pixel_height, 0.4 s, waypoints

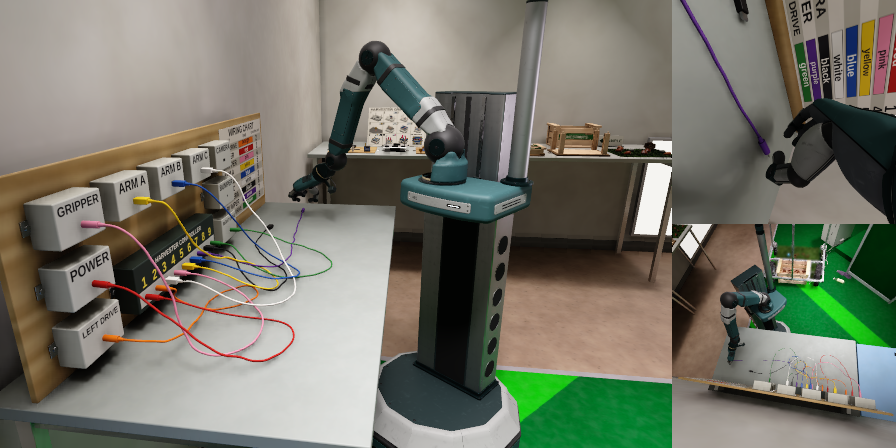R -124 448 1663, -3 84 54, -100 -6 3, 15, tips 17 26 107, 17 68 108, 7 44 74. Base. Camera 491, 0 31 95, 100 1 0

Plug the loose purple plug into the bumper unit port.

R302211000501502502501t500500500i500500500m500500500 B500500500
